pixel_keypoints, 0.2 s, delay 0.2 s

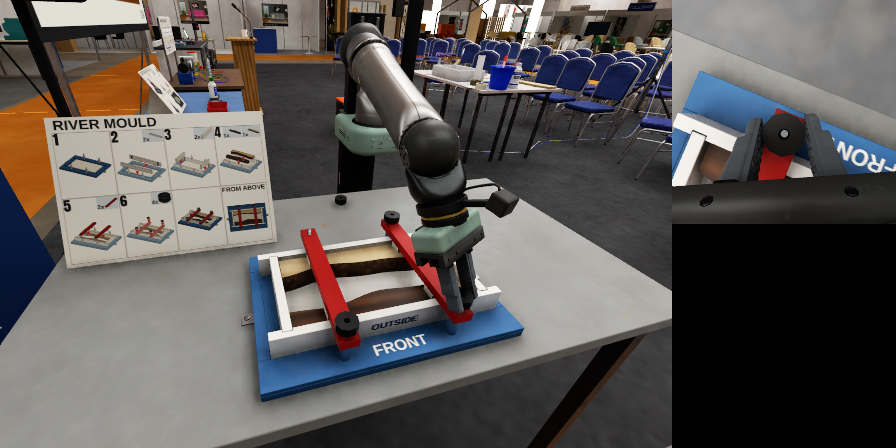R 188 108 474, 28 94 20, -73 34 -59, 33. Base. Camera 437, 3 -85 -53

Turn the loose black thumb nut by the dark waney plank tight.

R631486531631605471617605538 B500500500
